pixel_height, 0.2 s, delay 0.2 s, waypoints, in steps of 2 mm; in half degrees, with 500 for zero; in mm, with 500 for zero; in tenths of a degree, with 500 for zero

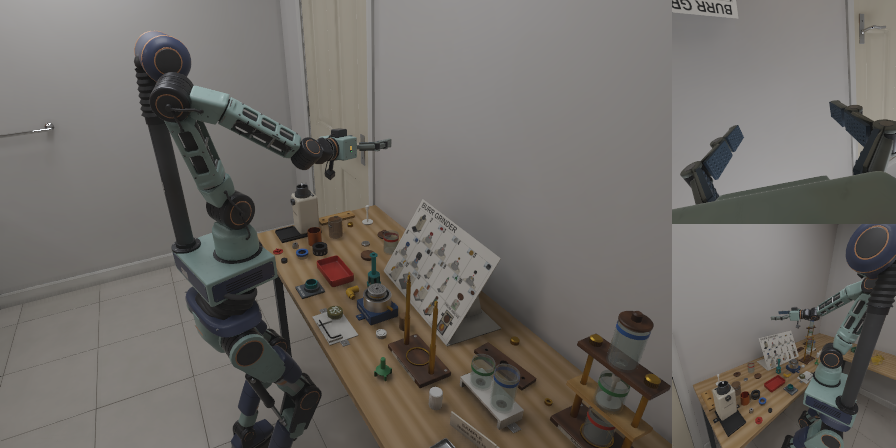R 85 446 1358, 65 14 75, -76 9 64, 138. Base. Camera 1737, -2 47 88, 100 5 0

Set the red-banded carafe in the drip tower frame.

R369140646 B507529500
